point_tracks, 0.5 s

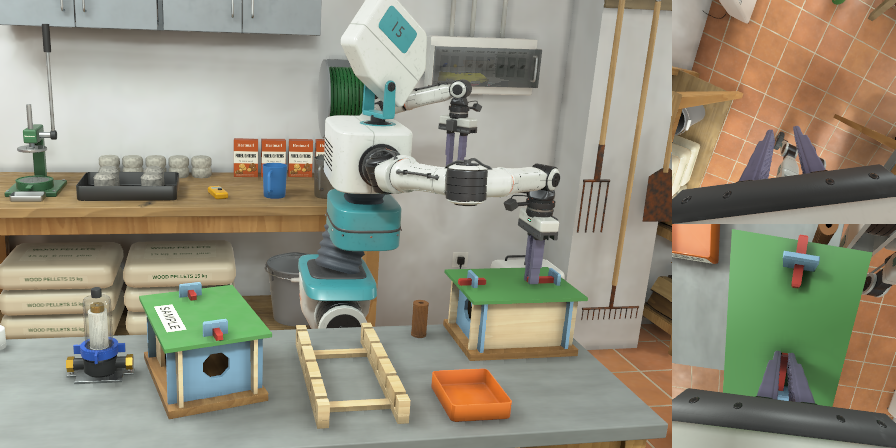R 494 135 1823, -4 96 28, -17 -28 95, 13. L 406 -200 2472, -3 96 27, 68 22 -70, 36. Base. Camera 1592, 4 -96 -28
0: (536.0, 231.1, 1.790)
1: (533.4, 278.9, 1.807)
2: (527.8, 274.3, 1.838)
10: (456.4, 129.5, 2.439)
11: (460.1, 165.8, 2.453)
12: (447.2, 163.1, 2.492)
base: (0.000, 0.000, 0.000)

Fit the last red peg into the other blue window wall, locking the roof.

0: (547.4, 231.0, 1.794)
1: (543.7, 277.7, 1.818)
2: (540.2, 275.0, 1.837)
10: (456.4, 129.5, 2.440)
11: (460.1, 165.8, 2.453)
12: (447.2, 163.1, 2.492)
